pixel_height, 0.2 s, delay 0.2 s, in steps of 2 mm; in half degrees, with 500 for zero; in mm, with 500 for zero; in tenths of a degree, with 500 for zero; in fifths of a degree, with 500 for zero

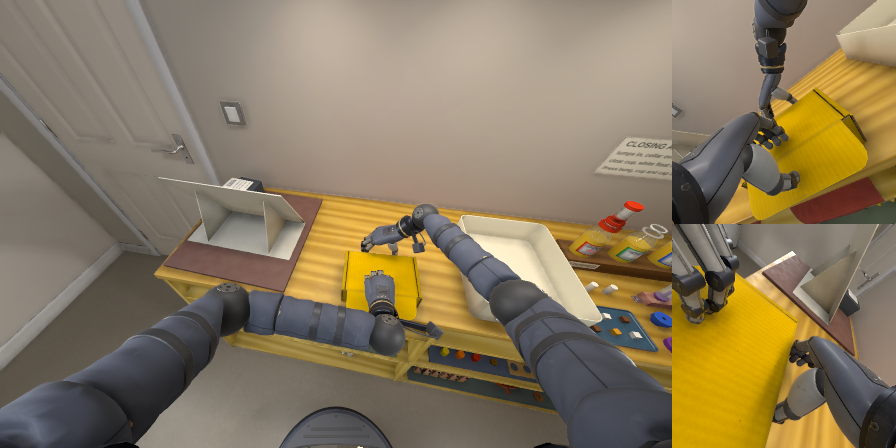R 152 657 485, 0 100 0, -98 0 18, 83, tips 14 -2 125, 21 96 125, 4 96 125, -12 96 122, -27 97 106. L 132 619 319, 4 94 33, -12 33 -94, 50, tips 15 -14 124, 21 -80 126, 4 -80 125, -13 -81 122, -28 -82 109. Base. Head 0 46. Camera 1543, 0 72 70, 100 0 0

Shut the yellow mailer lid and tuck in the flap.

R379255443500500500501t501499500i500500500m500500500r500500500l500500500 L380294461512499499492t500493501i500509500m500508500r500509500l500509500 B500500500
